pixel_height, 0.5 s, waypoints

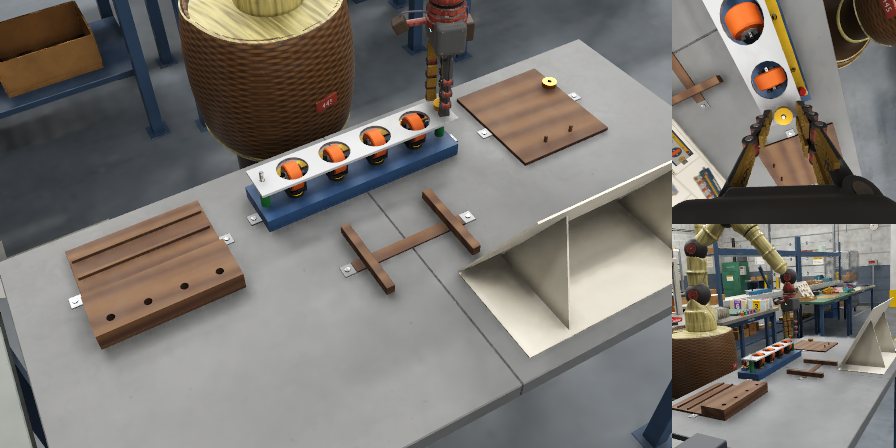R 149 877 1117, 0 100 0, -14 0 99, 38. Camera 992, -4 73 68, 100 5 0

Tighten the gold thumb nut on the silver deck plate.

R440097115500370500500
